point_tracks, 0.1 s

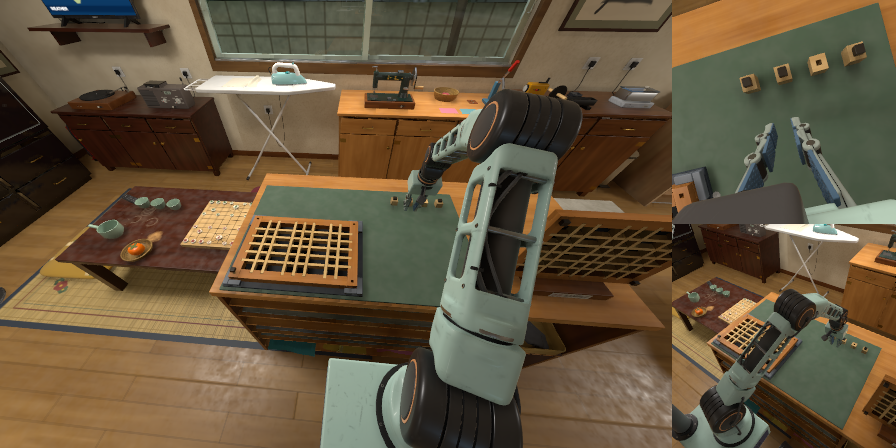R 299 -71 889, 2 44 90, 100 7 -5, 25. Base. Head 5 48. Camera 695, 0 -67 -74
0: (420.2, 187.6, 0.781)
1: (404.6, 204.7, 0.890)
2: (416.1, 205.5, 0.888)
base: (0.000, 0.000, 0.000)
head: (0.087, 0.833)

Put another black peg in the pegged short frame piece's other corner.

0: (432.3, 184.2, 0.796)
1: (415.5, 201.2, 0.906)
2: (426.9, 201.8, 0.904)
head: (0.088, 0.833)
